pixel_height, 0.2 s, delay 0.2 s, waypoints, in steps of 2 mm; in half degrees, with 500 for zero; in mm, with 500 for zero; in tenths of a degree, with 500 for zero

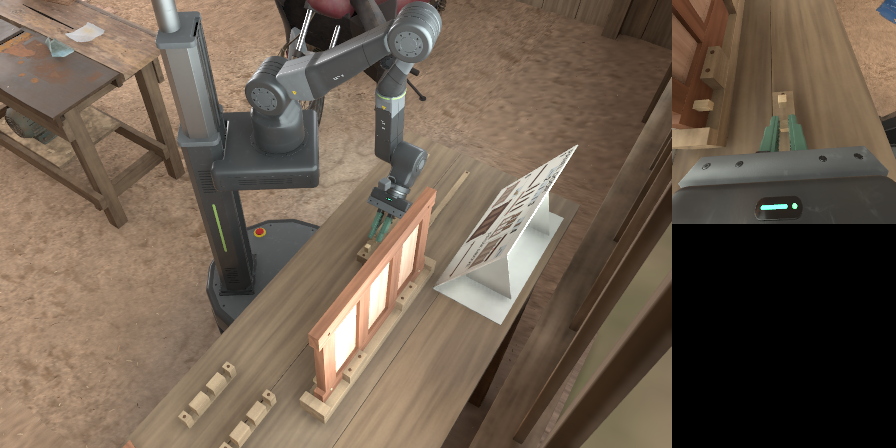R 90 1240 977, -40 71 -58, -82 0 57, 12. Base. Camera 2072, -1 77 63, 100 1 0

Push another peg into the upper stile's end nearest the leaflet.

R375231424500500499488 B500500501
